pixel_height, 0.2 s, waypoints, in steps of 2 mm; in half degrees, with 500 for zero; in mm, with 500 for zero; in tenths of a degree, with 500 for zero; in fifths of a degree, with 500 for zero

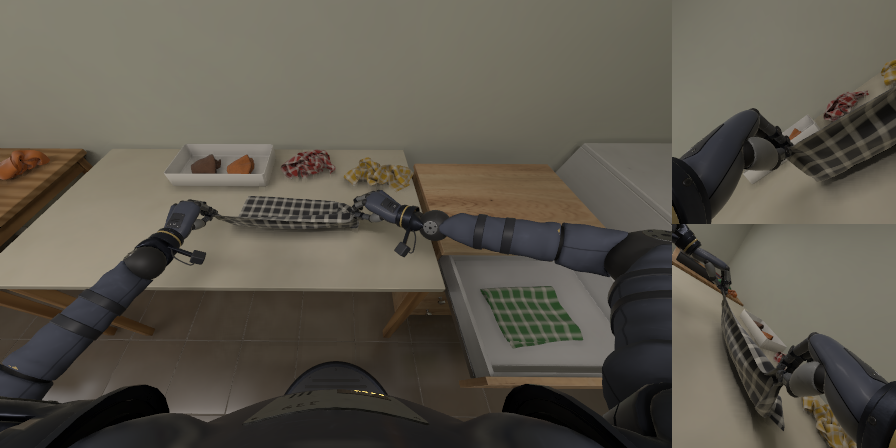R 64 509 434, -49 79 37, -63 -61 48, 0, tips 16 47 121, 20 59 126, 4 55 124, -13 52 122, -28 54 109. L -372 510 435, 8 75 66, -9 66 -74, 0, tips 15 -47 123, 22 -53 126, 4 -44 124, -13 -47 121, -28 -49 109. Base. Head 0 52. Camera 1469, 0 79 62, 100 0 0

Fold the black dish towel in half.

R356224469498498498500t505528483i500477490m501492496r500500500l500500500 L211224469498500500500t505466479i497525487m501509495r500500500l500500500 B500500500 E500500
